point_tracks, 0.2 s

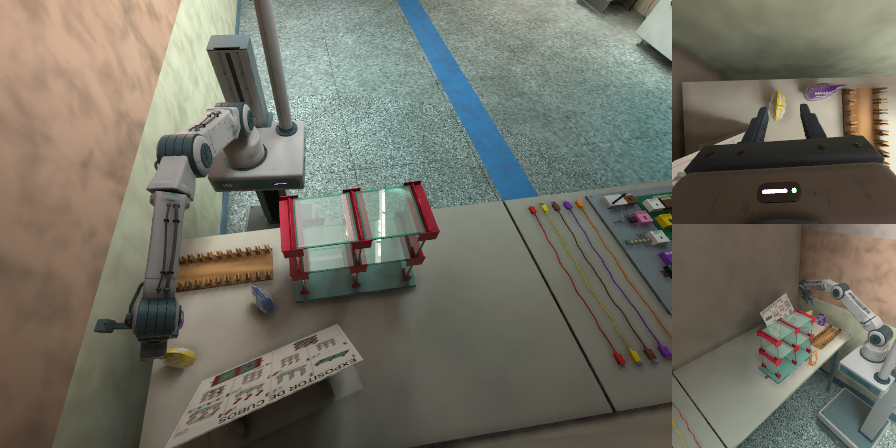R -438 280 730, -46 48 75, -18 -87 45, 46. Base. Camera 1825, -1 -53 -85
0: (154.7, 327.8, 0.640)
1: (152.4, 353.2, 0.715)
2: (155.0, 324.8, 0.744)
base: (0.000, 0.000, 0.000)

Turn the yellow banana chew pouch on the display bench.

0: (149.0, 337.6, 0.659)
1: (147.3, 361.4, 0.734)
2: (154.6, 333.2, 0.768)
